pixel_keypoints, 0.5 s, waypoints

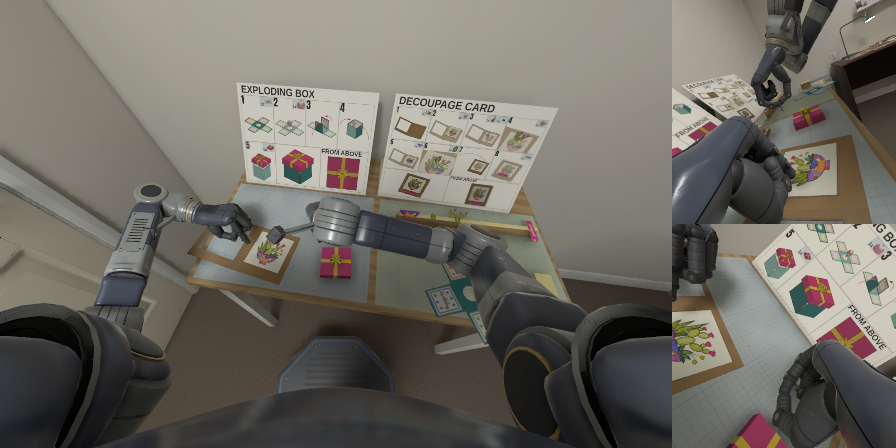R -46 26 588, 0 56 83, -28 -79 54, 0, tips 17 40 106, 19 52 108, 7 43 67, -10 41 60, -22 40 55. L -246 44 617, 52 65 56, -86 37 36, 0, tips 21 -44 80, 17 -46 124, 6 -44 74, -10 -40 66, -22 -38 60. Base. Head 0 56. Camera 581, 0 -56 -83

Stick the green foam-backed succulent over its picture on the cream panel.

R440482525451527521449517520t501503499i500497498m500500500r500500500l500500500 L375478500t500500500i499499501m500500500r500501500l500500500 B500500500
